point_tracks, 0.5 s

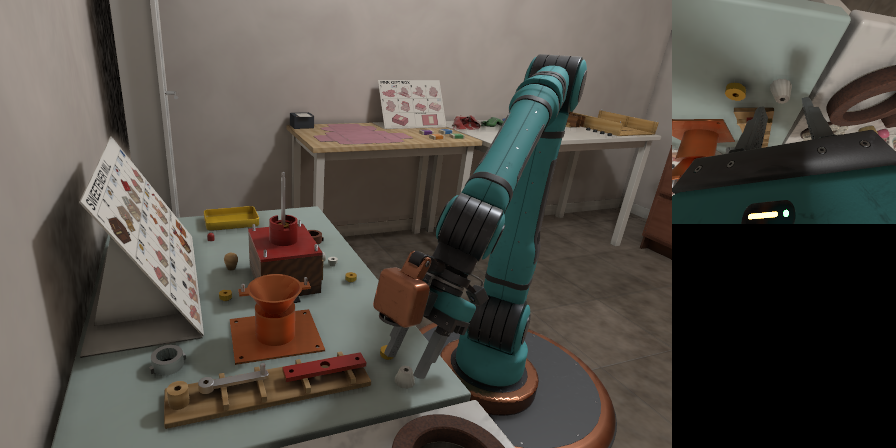R 108 207 705, -42 91 4, 64 33 -70, 50. Base. Camera 506, 4 -92 -39
0: (439.5, 287.6, 0.701)
1: (389.4, 346.4, 0.730)
2: (423.4, 370.7, 0.681)
base: (0.000, 0.000, 0.000)

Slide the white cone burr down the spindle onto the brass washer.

0: (437.4, 303.4, 0.711)
1: (388.0, 360.8, 0.740)
2: (421.4, 385.7, 0.692)
